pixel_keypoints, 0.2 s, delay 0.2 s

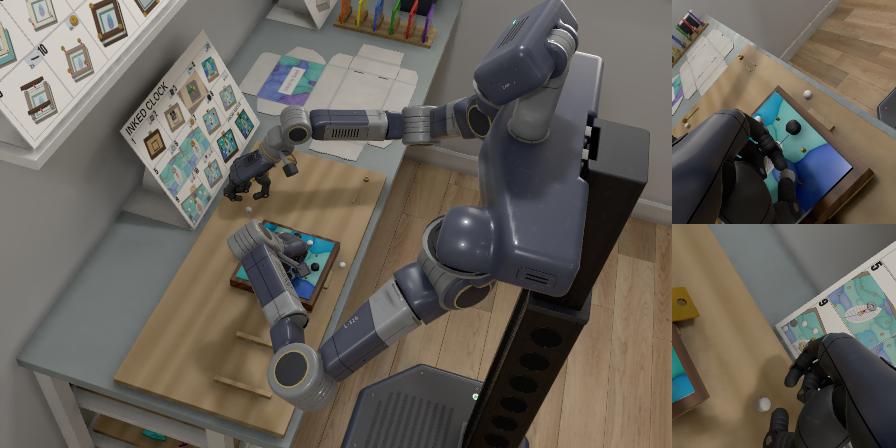R -209 -57 1757, -6 67 74, -98 12 -18, 12, tips 17 28 107, 17 66 108, 6 44 74, -10 41 66, -21 39 60. L -97 110 1587, -6 67 74, -54 60 -59, 3, tips 18 -34 107, 18 -57 108, 7 -45 63, -11 -43 56, -22 -42 51. Base. Camera 1330, 6 -67 -74

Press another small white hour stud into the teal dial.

R410408500418462500405464500t500500500i500500500m500500500r500500500l500500500 L454521500451579501456572499t501490495i502509494m500501501r500500500l500500500 B500500500
